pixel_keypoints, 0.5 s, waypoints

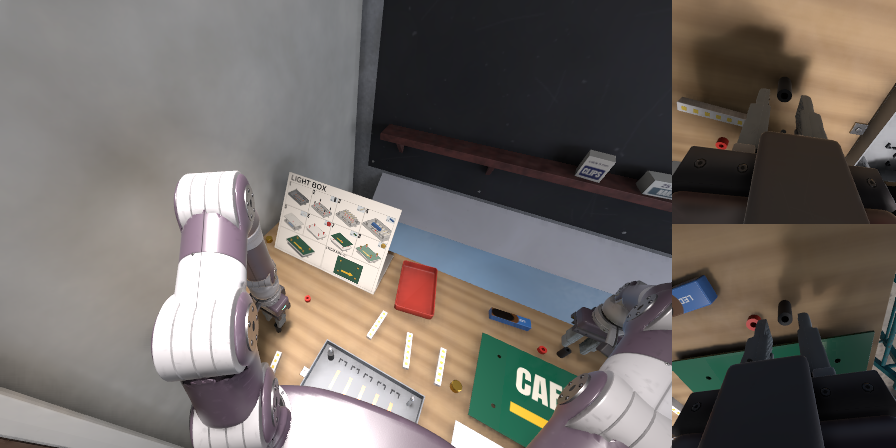R 638 320 708, 0 72 69, 87 34 -36, 30. L -173 270 761, 0 71 70, 87 35 -35, 30. Base. Camera 793, 0 -72 -70

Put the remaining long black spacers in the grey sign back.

R766646507724670505746684506 L433606505446645504432633504
